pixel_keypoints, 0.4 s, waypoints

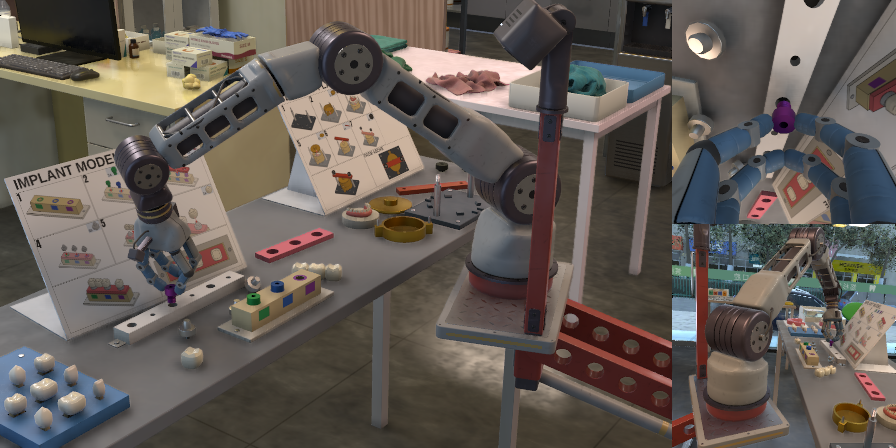R -286 98 1797, 12 77 63, -93 -14 35, 17, tips 19 -16 146, 18 17 146, -18 5 142, -18 -5 142. Base. Camera 826, 0 -93 -37

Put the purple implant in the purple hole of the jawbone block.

R334476498353557499341555495t500519491i500472487m500485492r500515492 B500500500
